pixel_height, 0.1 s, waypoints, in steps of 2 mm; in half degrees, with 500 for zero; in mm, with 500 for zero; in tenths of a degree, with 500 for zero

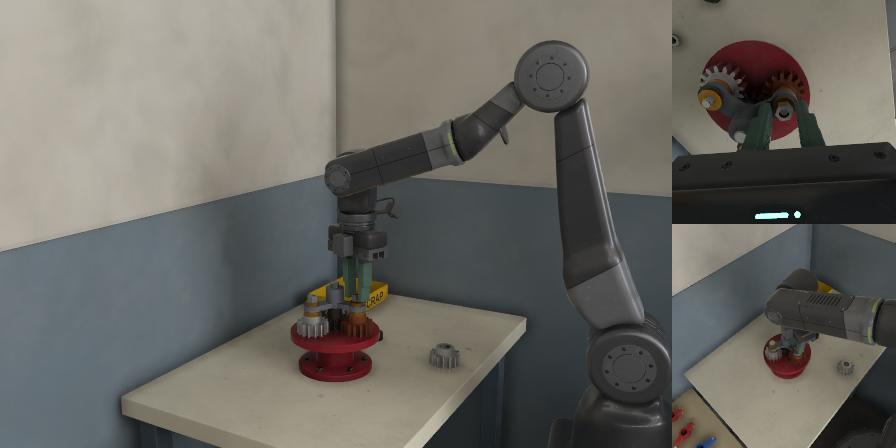R 37 392 1218, 0 100 0, 65 0 -76, 26. Base. Camera 1347, 0 21 98, 100 1 0

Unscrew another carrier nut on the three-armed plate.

R356292477500575500500 B500499500
